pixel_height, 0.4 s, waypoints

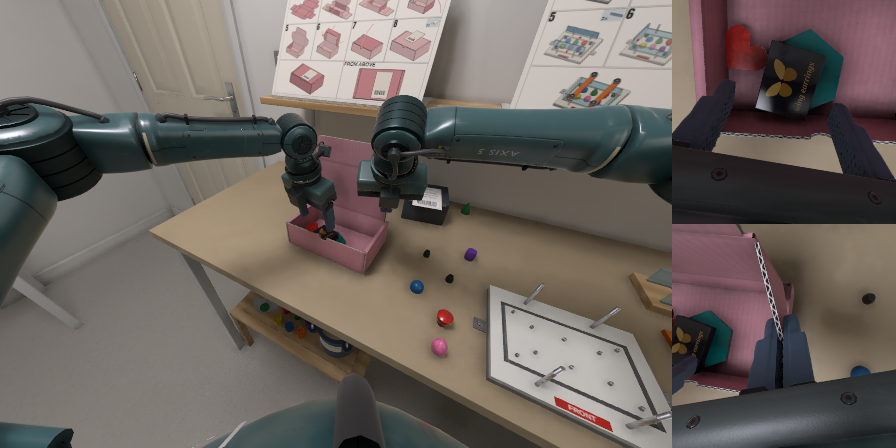R 107 261 395, 13 86 49, 98 -4 -20, 2. L -46 322 432, 11 98 19, 77 4 -64, 76. Base. Camera 412, 0 62 79, 100 0 0

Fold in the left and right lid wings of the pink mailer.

R386205151499500500498 L320231039504510497500 B500500500
